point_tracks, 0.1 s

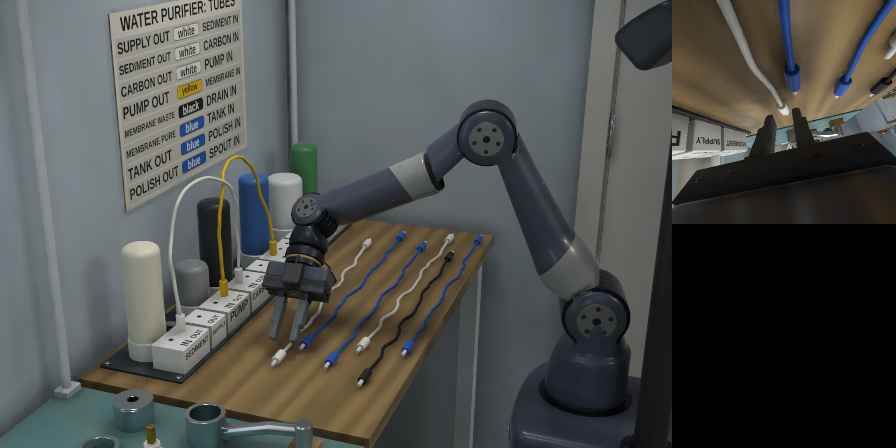R -87 186 1522, -22 89 -39, 95 11 -30, 26. Base. Camera 1526, 0 -94 -34
0: (300.6, 268.5, 1.568)
1: (271.2, 331.4, 1.528)
2: (296.3, 335.3, 1.515)
base: (0.000, 0.000, 0.000)

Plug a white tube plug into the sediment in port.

0: (297.0, 280.4, 1.559)
1: (267.5, 344.0, 1.519)
2: (292.8, 348.0, 1.506)
